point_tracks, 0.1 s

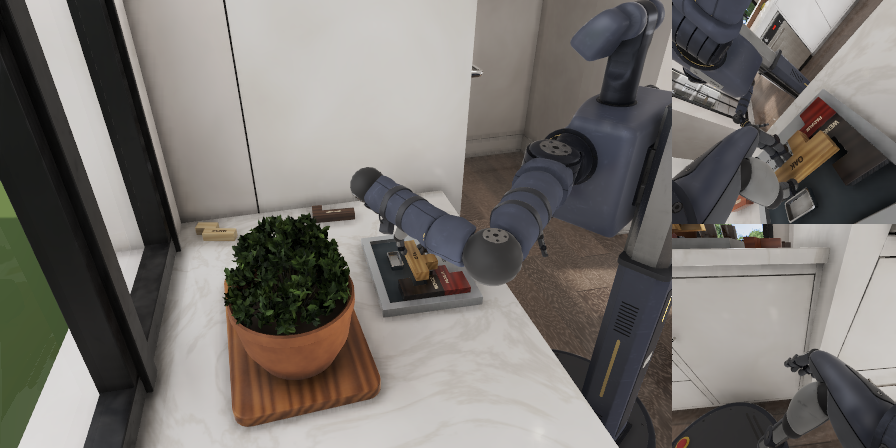R 577 85 1561, -9 99 -5, -97 -7 24, 96, tips 15 -12 123, 21 106 124, 4 106 125, -13 107 122, -28 104 102. L 177 57 1174, 3 72 70, -99 12 -8, 24, tips 15 -27 125, 23 -66 126, 6 -66 125, -10 -43 56, -22 -42 51. Base. Camera 1649, -6 -84 -53
0: (526.0, 211.8, 1.567)
1: (543.5, 252.4, 1.547)
2: (503.5, 249.1, 1.575)
3: (0.015, -0.012, 0.123)
4: (0.021, 0.106, 0.124)
5: (0.004, 0.106, 0.125)
6: (-0.013, 0.107, 0.122)
7: (-0.028, 0.104, 0.102)
10: (416.0, 209.7, 1.090)
11: (402.6, 249.1, 1.173)
12: (421.2, 246.8, 1.176)
13: (0.015, -0.027, 0.125)
14: (0.023, -0.066, 0.126)
15: (0.006, -0.066, 0.125)
16: (-0.010, -0.043, 0.056)
17: (-0.022, -0.042, 0.051)
base: (0.000, 0.000, 0.000)

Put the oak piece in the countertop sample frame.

0: (526.1, 211.8, 1.567)
1: (543.6, 252.4, 1.547)
2: (503.6, 249.2, 1.575)
10: (415.7, 211.7, 1.093)
11: (405.7, 250.6, 1.176)
12: (418.0, 249.0, 1.178)
13: (0.016, -0.045, 0.120)
14: (0.022, -0.057, 0.123)
15: (0.006, -0.056, 0.122)
16: (-0.011, -0.042, 0.056)
